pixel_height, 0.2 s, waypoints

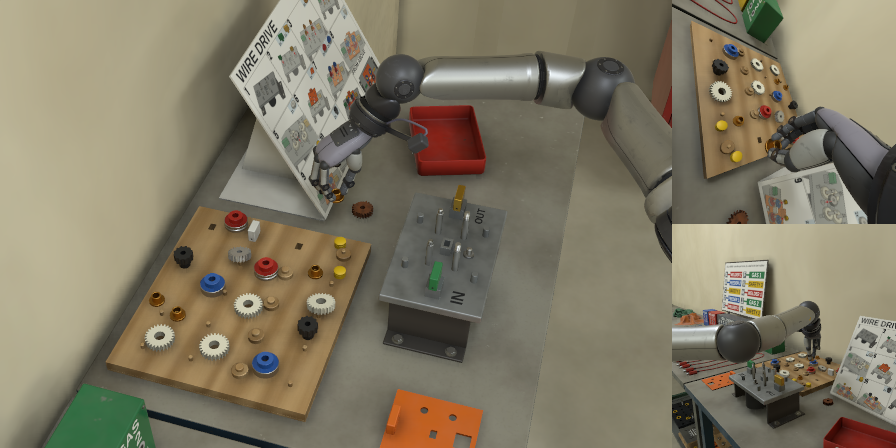R 7 940 1035, -1 100 0, -94 -1 -33, 8, tips 13 30 104, 20 50 105, 5 50 105, -8 36 47. Base. Camera 1075, 0 70 71, 100 -1 0

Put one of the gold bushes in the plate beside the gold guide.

R375186155499467499492t501508497i498493498m500496499r500500500 B500500500
